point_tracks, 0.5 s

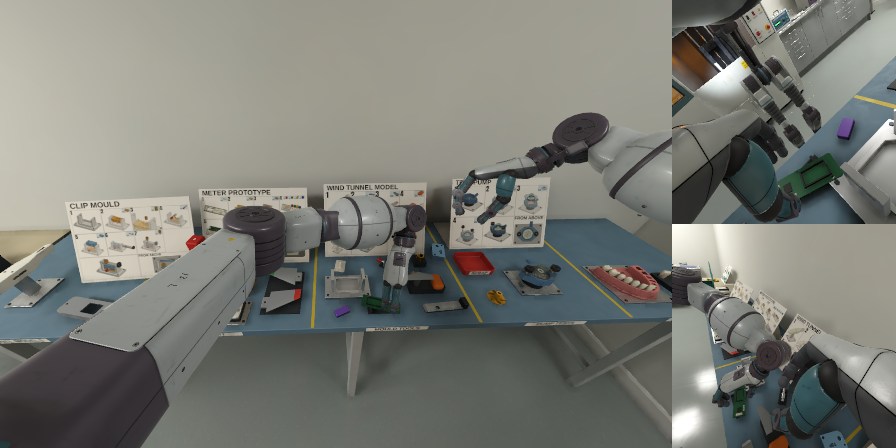R 364 -30 600, -29 90 31, -72 -42 55, 34, tips 21 31 153, 30 86 154, 6 86 154. L 168 225 719, -1 81 58, 22 -57 79, 61, tips 21 -17 153, 30 -99 155, 6 -99 154. Base. Camera 687, 0 -79 -61
0: (493.8, 167.9, 0.562)
1: (481.8, 216.0, 0.585)
2: (460.4, 208.0, 0.615)
3: (0.021, 0.031, 0.153)
4: (0.030, 0.086, 0.154)
5: (0.006, 0.086, 0.154)
10: (393.3, 266.9, 0.649)
11: (387.8, 283.2, 0.751)
12: (386.9, 303.8, 0.687)
13: (0.021, -0.017, 0.153)
14: (0.030, -0.099, 0.155)
15: (0.006, -0.099, 0.154)
base: (0.000, 0.000, 0.000)

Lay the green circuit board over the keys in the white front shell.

0: (493.6, 167.8, 0.562)
1: (481.5, 215.9, 0.585)
2: (460.2, 207.8, 0.615)
10: (393.5, 268.6, 0.656)
11: (388.4, 284.0, 0.759)
12: (386.9, 304.6, 0.695)
13: (0.021, -0.018, 0.153)
15: (0.006, -0.098, 0.154)
